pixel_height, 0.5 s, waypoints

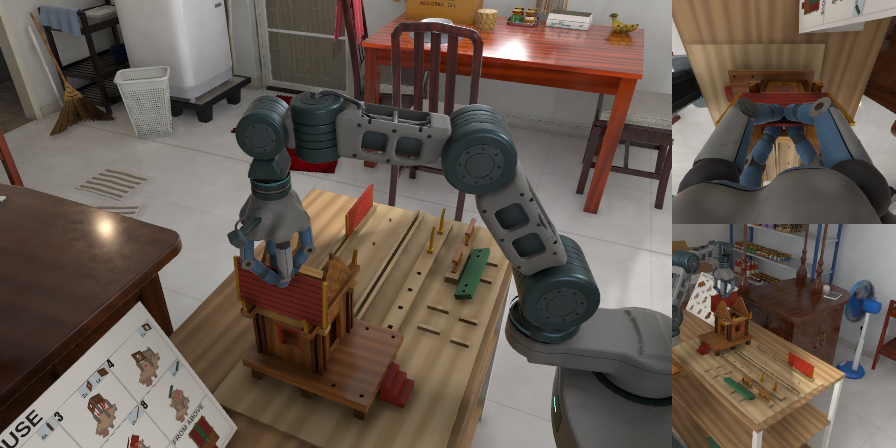R -104 574 690, 0 100 0, -33 0 94, 8, tips 0 -13 157, 13 0 156, 0 14 157, -14 0 157. Base. Camera 870, -1 57 82, 100 2 0

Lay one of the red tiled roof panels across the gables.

R279273295500500500526t500487500i512500501m500511500r488500500 B500500500
